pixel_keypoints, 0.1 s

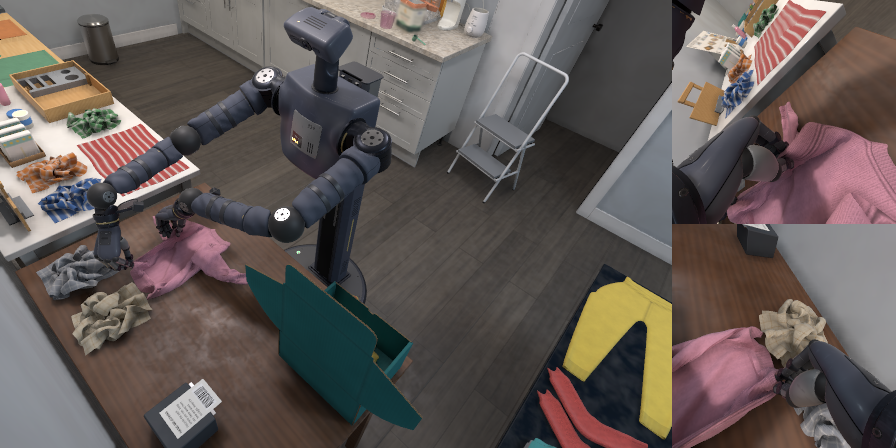R -624 120 1207, 9 58 81, -5 81 -58, 0, tips 16 39 125, 22 52 126, 4 47 125, -13 47 121, -28 49 109. L -524 27 1313, -19 77 61, 80 48 -36, 0, tips 16 -41 125, 22 -56 127, 3 -51 127, -12 -47 122, -28 -49 109. Base. Camera 1057, 11 -70 -71

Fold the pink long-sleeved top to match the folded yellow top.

R274526500296555499295564499t506543474i496473486m501489493r500500500l500500500 L339468500344516498338509500t505457474i497527487m502514492r500499500l500499500
